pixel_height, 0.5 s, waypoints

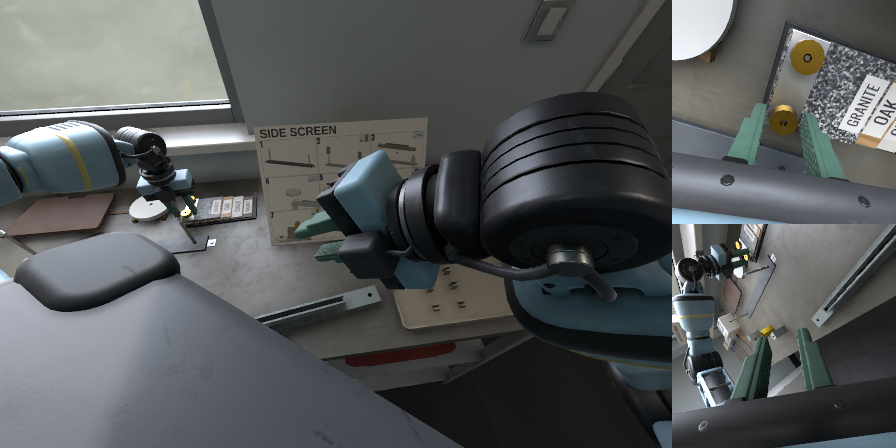R -22 225 172, -66 67 35, 59 74 -32, 26. L -424 505 490, 0 100 1, 96 -1 26, 34. Base. Head 29 49. Camera 553, 0 75 66, 100 0 0

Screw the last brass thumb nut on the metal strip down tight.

R316240327500501499500 L184211048500376499500 B500500500
